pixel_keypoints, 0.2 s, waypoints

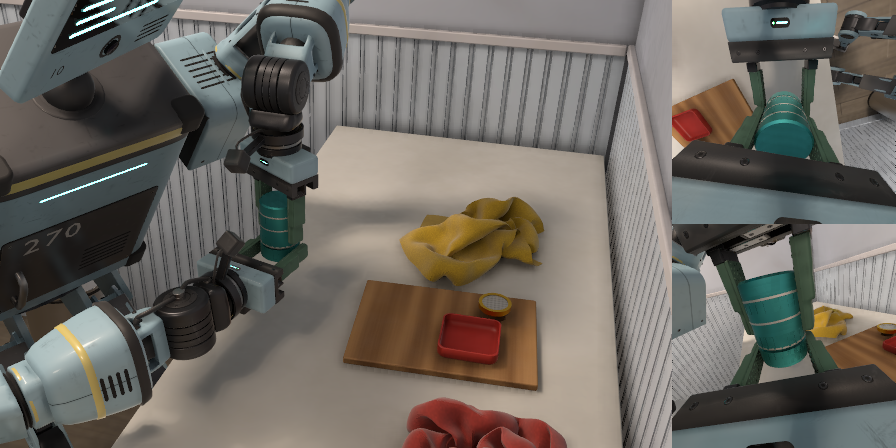R -78 33 1099, 52 -43 74, 85 26 -46, 55. L -79 2 1079, -1 87 50, -68 -37 63, 56. Base. Camera 719, 1 -86 -50

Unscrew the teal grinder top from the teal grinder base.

R394594500428524498465543502 L443386500425485503464518498 B500500500
